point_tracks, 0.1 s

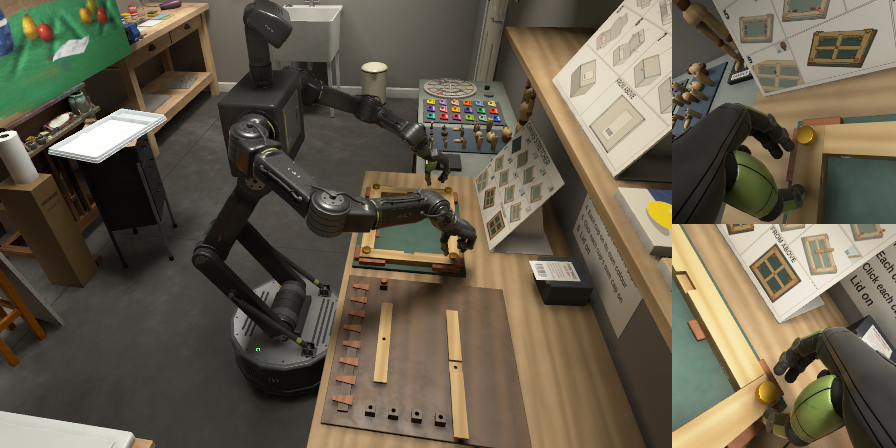R 346 74 1271, 3 79 62, 93 -25 28, 36, tips 15 21 124, 24 72 125, 7 72 125, -10 40 66, -22 39 59. L 355 -156 1552, 2 79 61, -91 27 -32, 36, tips 16 -21 124, 24 -72 125, 6 -73 126, -10 -40 66, -21 -39 60. Base. Camera 926, -3 -79 -61
0: (459.5, 215.6, 1.197)
1: (445.0, 250.8, 1.264)
2: (461.4, 245.8, 1.279)
3: (0.015, 0.021, 0.124)
4: (0.024, 0.072, 0.125)
5: (0.007, 0.072, 0.125)
6: (-0.010, 0.040, 0.066)
7: (-0.022, 0.039, 0.059)
10: (438.6, 149.3, 1.479)
11: (427.8, 181.2, 1.543)
12: (441.0, 177.5, 1.561)
13: (0.016, -0.021, 0.124)
14: (0.024, -0.072, 0.125)
15: (0.006, -0.073, 0.126)
16: (-0.010, -0.040, 0.066)
17: (-0.021, -0.039, 0.060)
base: (0.000, 0.000, 0.000)

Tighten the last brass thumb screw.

0: (459.4, 215.5, 1.197)
1: (445.2, 250.8, 1.263)
2: (461.5, 245.8, 1.279)
5: (0.007, 0.073, 0.125)
6: (-0.010, 0.041, 0.065)
7: (-0.021, 0.039, 0.059)
10: (445.1, 149.9, 1.475)
11: (435.9, 183.0, 1.534)
12: (445.1, 176.9, 1.564)
13: (0.015, -0.022, 0.124)
16: (-0.010, -0.041, 0.066)
